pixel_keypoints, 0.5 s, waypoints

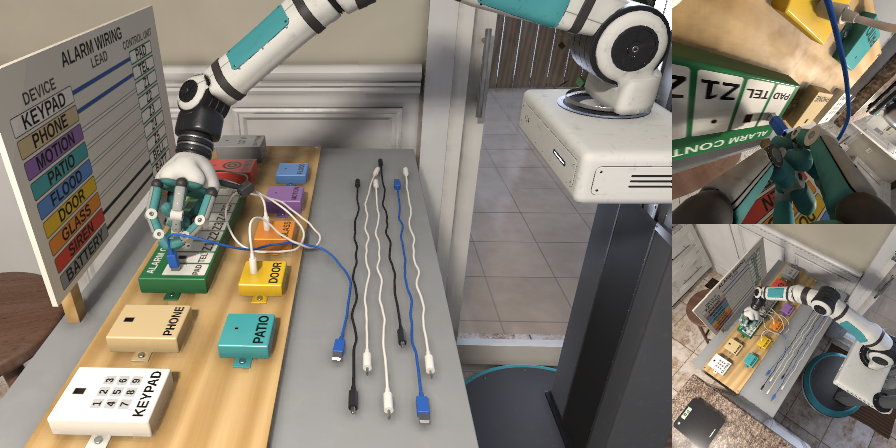R -258 32 872, -13 97 -22, -48 -26 -84, 18, tips 0 32 89, 5 7 141, -3 -8 126, -7 8 144, 17 5 105. Base. Camera 1377, -1 -87 -49

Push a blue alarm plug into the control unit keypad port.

R362427495352536501330525500t500496512i487505490m491493486r510489490l503502490
